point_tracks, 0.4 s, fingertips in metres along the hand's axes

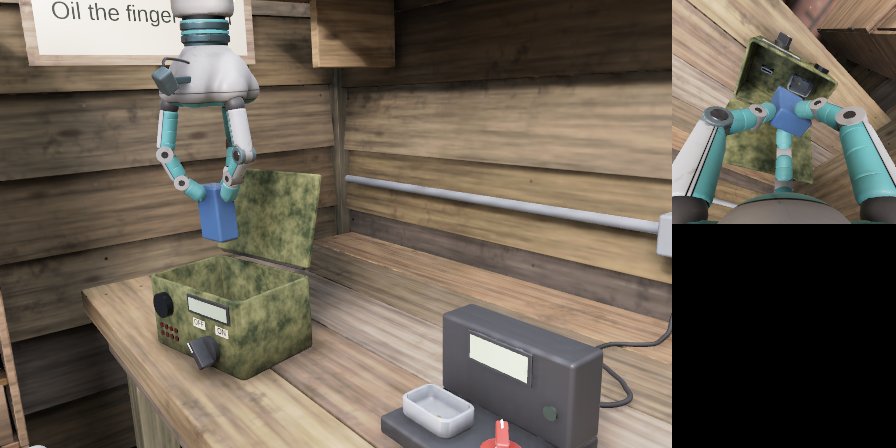R -156 -49 749, 3 96 27, -70 -17 69, 28, tips 0 -22 178, 22 13 178, -21 12 178. Camera 1208, -4 -97 -23
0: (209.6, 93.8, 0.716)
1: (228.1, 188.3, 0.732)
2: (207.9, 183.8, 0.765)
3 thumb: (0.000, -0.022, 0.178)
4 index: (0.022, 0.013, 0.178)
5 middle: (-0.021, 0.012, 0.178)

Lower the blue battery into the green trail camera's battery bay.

0: (193.8, 101.7, 0.759)
1: (208.7, 190.0, 0.783)
2: (193.0, 187.2, 0.802)
3 thumb: (0.000, -0.002, 0.167)
4 index: (-0.008, -0.003, 0.158)
5 middle: (0.008, -0.001, 0.159)
